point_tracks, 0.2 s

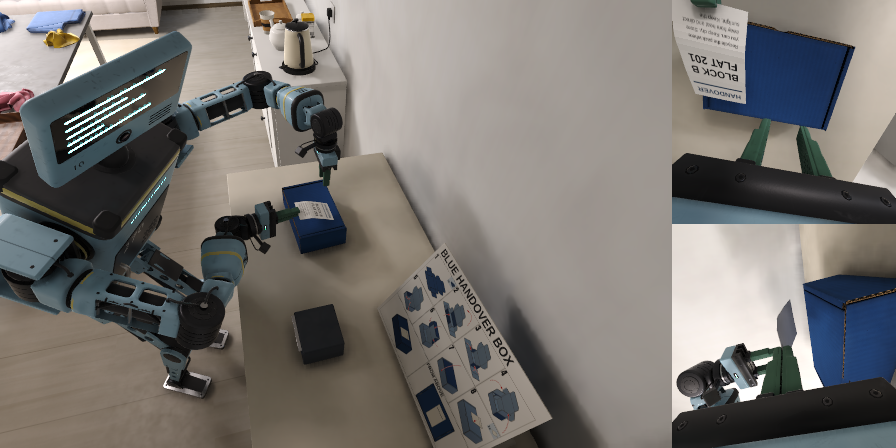R -124 -37 1156, 87 -28 40, -11 68 73, 0. L -38 -150 1232, -5 67 74, -29 -72 63, 36. Base. Camera 997, 3 -66 -75
0: (257.1, 222.2, 1.109)
1: (294.6, 208.8, 1.149)
2: (294.4, 213.3, 1.164)
10: (324.5, 146.7, 1.144)
11: (321.1, 171.5, 1.250)
12: (325.6, 182.5, 1.215)
base: (0.000, 0.000, 0.000)

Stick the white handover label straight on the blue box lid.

0: (258.0, 212.0, 1.136)
1: (294.5, 199.0, 1.177)
2: (294.3, 203.7, 1.191)
10: (324.5, 146.7, 1.143)
11: (321.1, 171.5, 1.249)
12: (325.6, 182.4, 1.214)
